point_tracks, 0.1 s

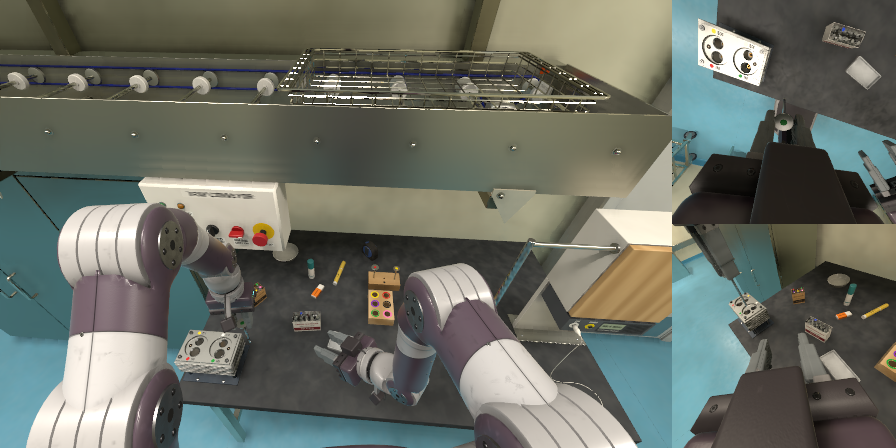R -22 291 722, -70 -2 71, 62 -51 60, 40. L -230 238 728, 1 75 66, 100 -7 6, 27. Base. Camera 957, 0 -75 -66
0: (364.1, 360.7, 0.636)
1: (317.8, 352.7, 0.704)
2: (333.7, 334.2, 0.740)
10: (228.5, 291.1, 0.649)
11: (250.4, 319.8, 0.729)
12: (230.9, 321.5, 0.727)
base: (0.000, 0.000, 0.000)

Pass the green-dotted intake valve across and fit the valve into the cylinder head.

0: (371.6, 358.8, 0.631)
1: (326.9, 351.5, 0.706)
2: (343.5, 334.0, 0.740)
10: (205.9, 291.9, 0.662)
11: (228.1, 320.1, 0.742)
12: (211.2, 321.4, 0.740)
